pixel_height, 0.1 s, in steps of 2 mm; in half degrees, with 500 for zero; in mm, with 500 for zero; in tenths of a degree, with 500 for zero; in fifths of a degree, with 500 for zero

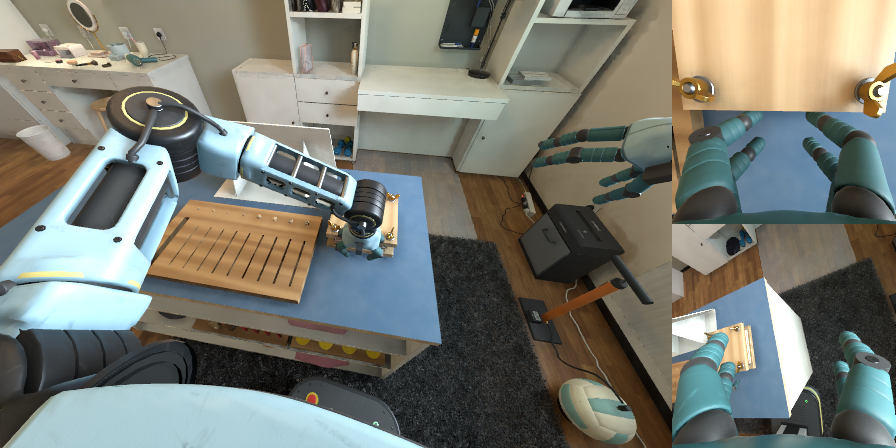R 416 239 321, -11 81 57, 87 35 -33, 112, tips 19 -66 131, 19 66 131, -19 66 131, -19 -66 131. L 60 489 331, 4 97 24, 98 0 -18, 44, tips 18 30 131, 19 -30 131, -19 -29 131, -19 30 131. Base. Head 17 50. Camera 1330, 0 76 65, 100 0 0

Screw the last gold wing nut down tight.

R574171546500500500500t500501501i500500500m500500500r500500500 L360238421501499499501t501500500i500500500m500500500r500500500 B500500500
